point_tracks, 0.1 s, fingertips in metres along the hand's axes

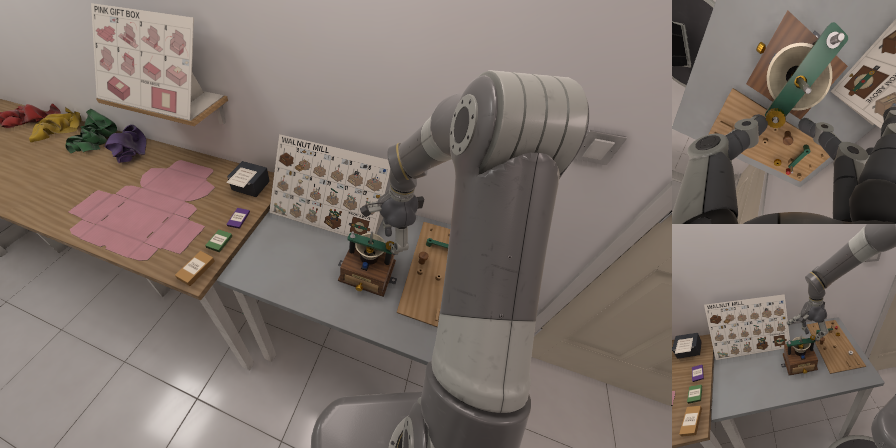R 162 43 924, 0 67 75, -18 -73 66, 42, tips 0 -35 176, 30 125 157, 0 30 178, -30 124 157. Base. Camera 901, 0 -67 -74
0: (396.9, 208.8, 0.834)
1: (394.3, 246.2, 0.903)
2: (387.9, 229.8, 0.944)
3 thumb: (0.000, -0.035, 0.176)
4 index: (0.030, 0.125, 0.157)
5 middle: (0.000, 0.030, 0.178)
6 ring: (-0.030, 0.124, 0.157)
base: (0.000, 0.000, 0.000)

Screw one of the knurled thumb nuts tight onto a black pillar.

0: (395.9, 213.4, 0.827)
1: (394.2, 249.5, 0.900)
2: (385.1, 233.6, 0.937)
3 thumb: (0.000, -0.032, 0.176)
4 index: (0.030, 0.125, 0.156)
5 middle: (0.000, 0.031, 0.178)
